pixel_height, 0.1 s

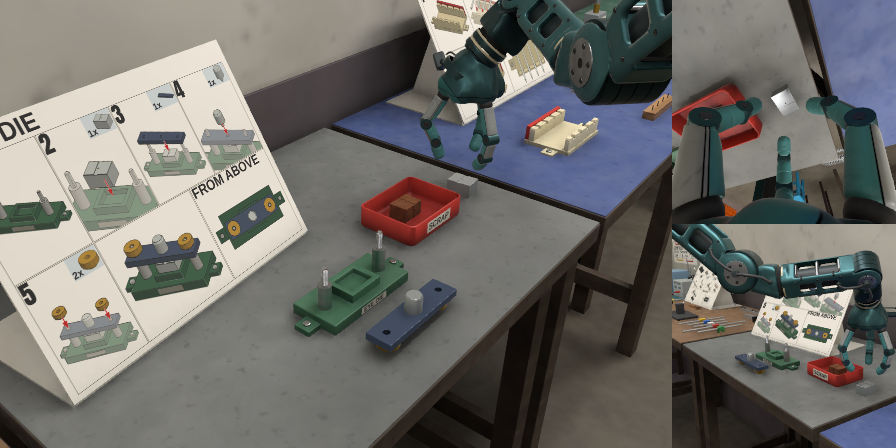R 204 474 1008, 0 100 0, 100 0 -9, 60, tips 0 -38 153, 33 19 152, -33 19 152. Base. Camera 549, 0 52 86, 100 0 0

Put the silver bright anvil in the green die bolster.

R464153069500501500501t500500500i500500500m500500500 B500500500
